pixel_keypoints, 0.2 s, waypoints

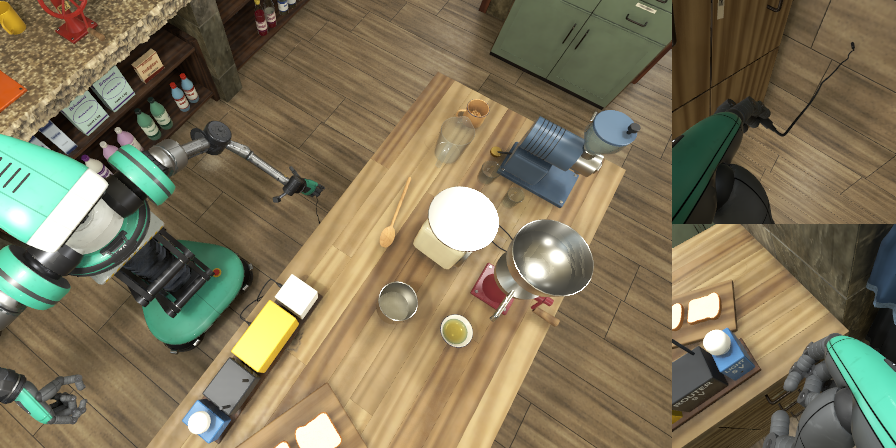R -587 398 928, 61 -5 79, 12 99 -3, 10, tips 17 29 106, 17 65 108, 7 44 74, -10 40 66, -21 39 59. L -143 -200 1739, -13 -61 78, -61 -57 -55, 96, tips 15 36 106, 22 -130 107, 3 -130 108, -13 -131 104, -31 -125 83. Base. Camera 2203, 1 -37 -93

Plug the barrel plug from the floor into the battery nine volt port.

R191781500 L469453501458419501475443501t501501500i478506499m523501498r500500500l500500501 B502513500
